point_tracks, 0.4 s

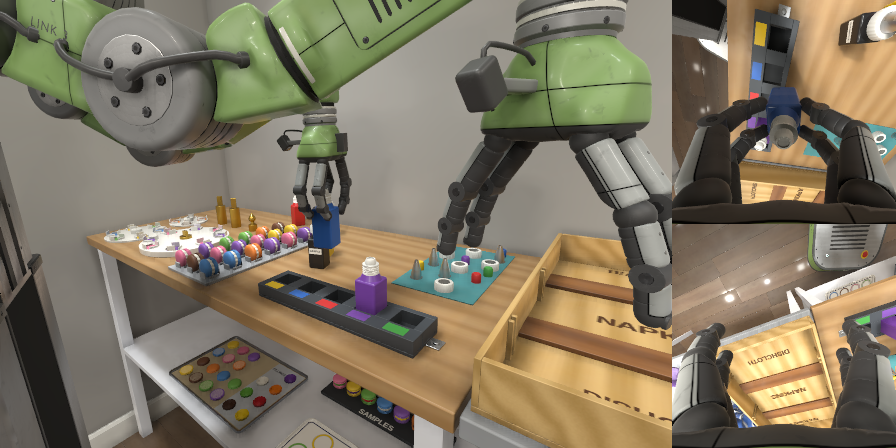R 155 27 262, 4 97 25, -51 -20 84, 126, tips 18 -74 147, 18 74 147, -18 74 147, -18 -74 147. L -19 -27 635, 6 97 25, 48 -25 84, 34, tips 19 24 146, 18 -26 146, -18 -24 146, -18 25 146. Base. Camera 1170, -4 -97 -25
0: (557.8, 90.9, 0.232)
1: (664.1, 293.8, 0.201)
2: (460.1, 236.5, 0.324)
3: (0.018, -0.074, 0.147)
4: (0.018, 0.074, 0.147)
5: (-0.018, 0.074, 0.147)
6: (-0.018, -0.074, 0.147)
10: (320.3, 141.5, 0.605)
11: (331.8, 205.3, 0.658)
12: (317.0, 211.5, 0.612)
13: (0.019, 0.024, 0.146)
14: (0.018, -0.026, 0.146)
15: (-0.018, -0.024, 0.146)
16: (-0.018, 0.025, 0.146)
base: (0.000, 0.000, 0.000)

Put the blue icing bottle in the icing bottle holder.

0: (557.9, 91.3, 0.233)
1: (664.5, 293.6, 0.202)
2: (460.6, 236.7, 0.324)
10: (304.8, 177.8, 0.612)
11: (316.0, 239.5, 0.657)
12: (301.4, 244.9, 0.628)
13: (0.019, 0.011, 0.142)
14: (0.018, -0.006, 0.140)
15: (-0.018, -0.005, 0.140)
16: (-0.018, 0.005, 0.140)
